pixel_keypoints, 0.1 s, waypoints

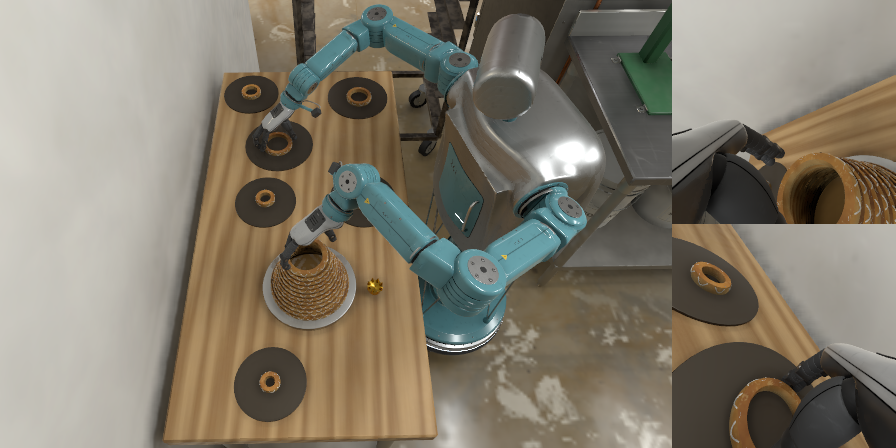R -182 -254 1438, -2 54 84, -91 34 -23, 96, tips 15 -10 124, 21 100 126, 4 104 125. L -60 57 1027, -2 55 84, 86 -42 29, 96, tips 15 14 122, 21 -105 125, 4 -107 125. Base. Camera 1976, 1 -54 -84

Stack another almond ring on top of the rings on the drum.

R437334500458368500423385499t500500500i500504498m499501500 L488504478512534477464563483t500502499i500496498m500499500 B500500500
